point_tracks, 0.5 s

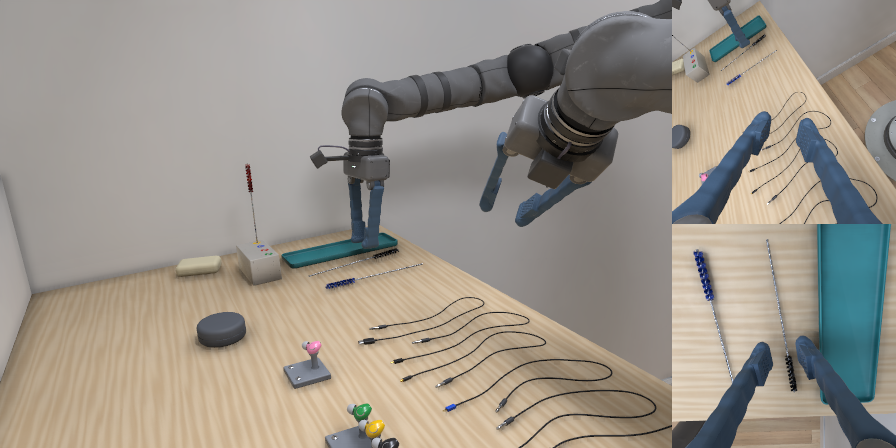R 56 27 1138, 0 97 23, -44 -21 87, 28. L 212 -25 728, -12 45 89, 92 39 -7, 30. Camera 394, -10 -96 -28
0: (364.3, 175.1, 1.111)
1: (370.0, 239.7, 1.117)
2: (357.9, 234.0, 1.159)
10: (550.9, 148.6, 0.621)
11: (526.6, 211.0, 0.726)
12: (488.3, 195.0, 0.729)

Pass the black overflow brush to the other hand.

0: (361.9, 189.5, 1.113)
1: (369.0, 252.6, 1.128)
2: (360.4, 247.9, 1.159)
